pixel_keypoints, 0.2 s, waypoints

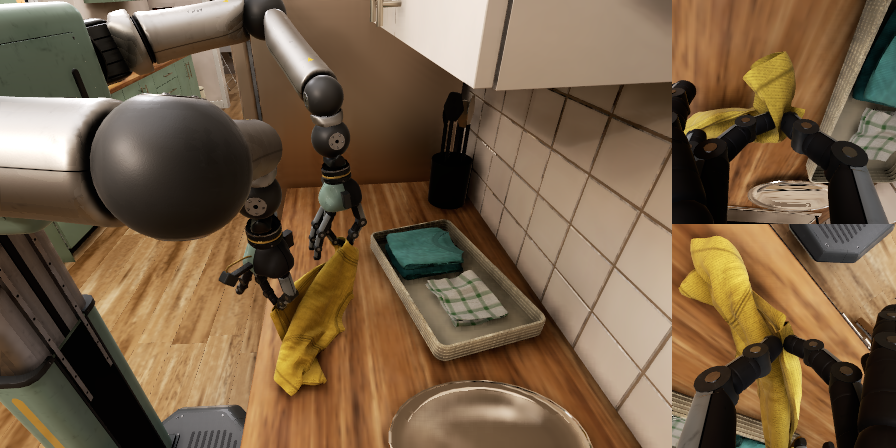R -113 146 695, 4 82 57, -80 -31 51, 0, tips 0 -10 145, 23 84 143, 0 7 147, -23 78 145. L 26 35 813, 15 87 46, 94 -27 19, 0, tips 0 5 144, 23 -78 145, 0 -12 146, -23 -78 145. Base. Camera 1524, -4 -83 -55

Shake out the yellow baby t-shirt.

R427525461440604465432598465t500518491i500504497m500474485r500500500 L502433465515507467506510467t500486492i500500500m500523490r500500500 B500500500
